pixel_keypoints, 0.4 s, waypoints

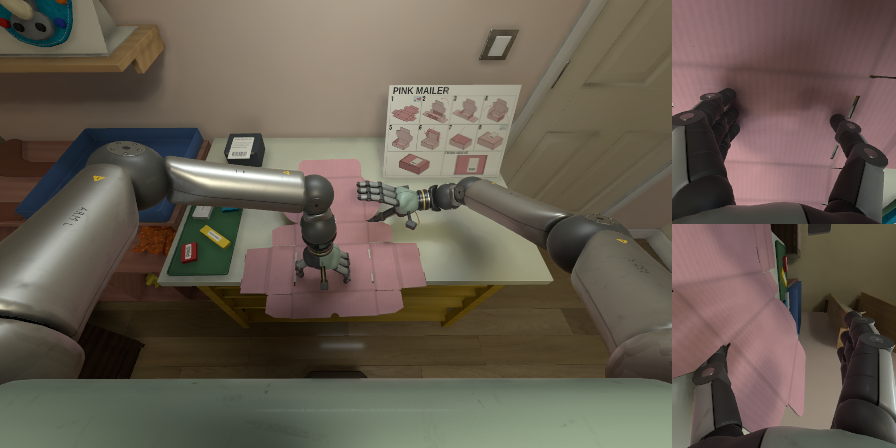R 86 -48 780, -98 12 15, -19 -55 -81, 126, tips 0 -79 144, 23 74 146, 0 74 146, -23 74 146. L -34 136 748, 1 57 82, -100 3 -1, 108, tips 0 65 144, 23 -61 147, 0 -61 146, -23 -62 146. Base. Head 0 55. Camera 710, 0 -57 -82

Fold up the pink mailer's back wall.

R574466504531490469537443473t500508503i500499500m500499500r500499500 L484548505466574512506572511t500495502i500500500m500500501r500503501 B500500500 E499500
